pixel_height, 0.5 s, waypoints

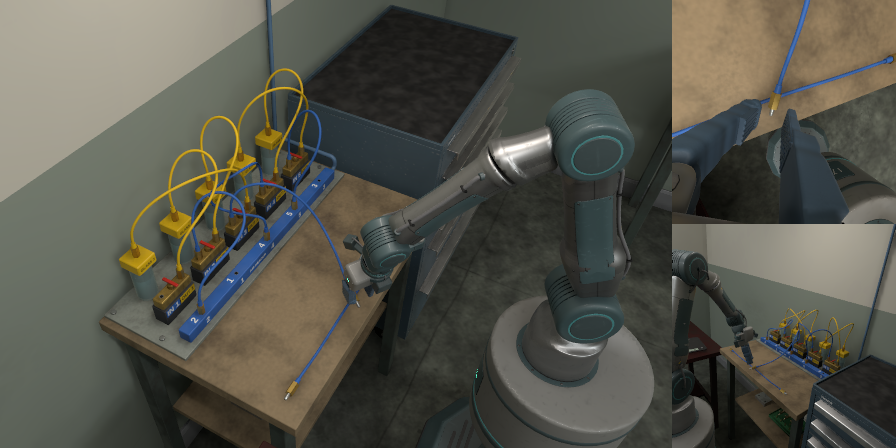R 94 993 812, -7 94 33, 90 -9 44, 29. Base. Camera 1051, 2 70 71, 100 -3 0

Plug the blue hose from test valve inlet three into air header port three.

R351281030499507486491 B500500500
